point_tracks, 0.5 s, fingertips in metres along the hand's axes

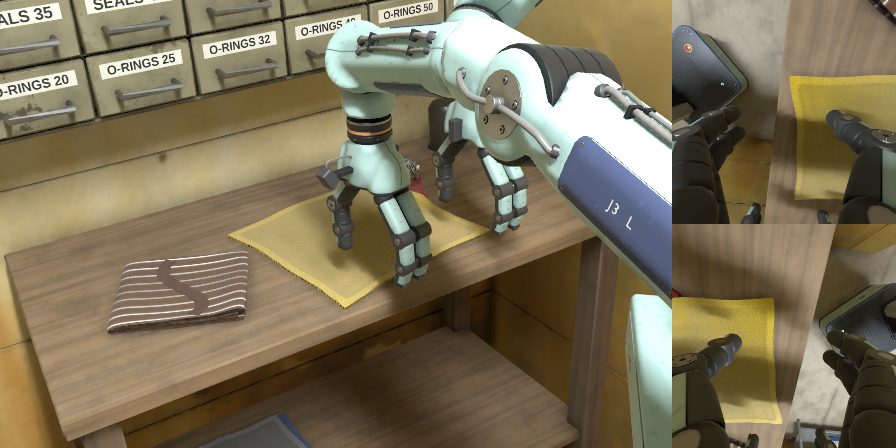R 219 -30 1190, 7 88 46, 56 35 -75, 112, tips 0 -68 177, 15 66 179, -15 66 178. L 57 41 1077, 7 89 46, -64 -31 70, 112, tips 0 68 177, 15 -66 178, -15 -66 178. Camera 610, -7 -89 -46
0: (475.2, 132.3, 1.134)
1: (446.1, 190.6, 1.239)
2: (504.7, 218.2, 1.140)
3 thumb: (0.000, -0.068, 0.177)
4 index: (0.015, 0.066, 0.179)
5 middle: (-0.015, 0.066, 0.178)
10: (371.1, 174.9, 1.022)
11: (345.1, 237.0, 1.123)
12: (408.1, 268.2, 1.031)
13 thumb: (0.000, 0.068, 0.177)
14 index: (0.015, -0.066, 0.178)
15 middle: (-0.015, -0.066, 0.178)

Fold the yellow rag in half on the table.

0: (469.4, 150.0, 1.159)
1: (441.3, 205.7, 1.264)
2: (498.3, 234.1, 1.164)
4 index: (0.015, 0.067, 0.178)
5 middle: (-0.015, 0.067, 0.178)
10: (368.6, 195.3, 1.044)
11: (342.8, 253.2, 1.147)
12: (404.2, 286.4, 1.055)
13 thumb: (0.000, 0.068, 0.176)
